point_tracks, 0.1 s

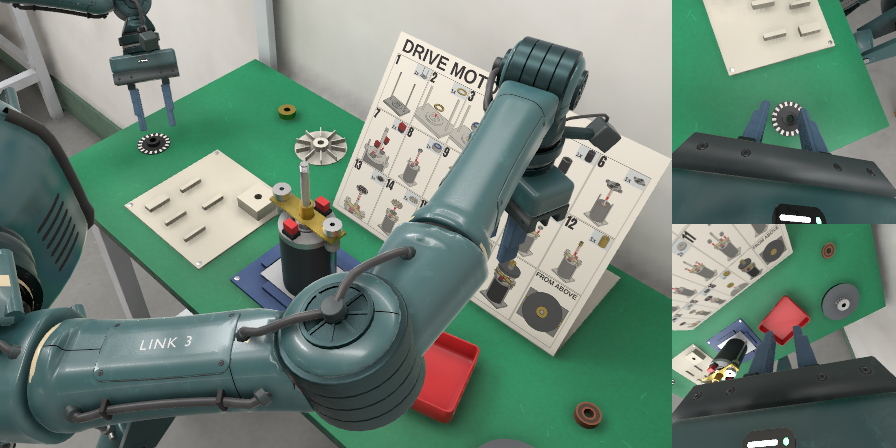R 178 18 729, -1 69 72, 45 65 -62, 26. L -321 -183 1191, 16 96 21, -96 20 -17, 40. Base. Camera 1587, 0 -69 -73
0: (519.6, 155.4, 0.643)
1: (484.6, 225.5, 0.743)
2: (509.7, 253.1, 0.715)
10: (141.4, 52.8, 1.166)
11: (139.3, 123.7, 1.186)
12: (172.9, 118.1, 1.196)
base: (0.000, 0.000, 0.000)

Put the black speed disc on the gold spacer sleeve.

0: (519.4, 155.4, 0.643)
1: (484.5, 225.4, 0.744)
2: (509.5, 253.0, 0.715)
10: (137.4, 55.6, 1.168)
11: (135.3, 126.4, 1.188)
12: (168.9, 120.7, 1.198)
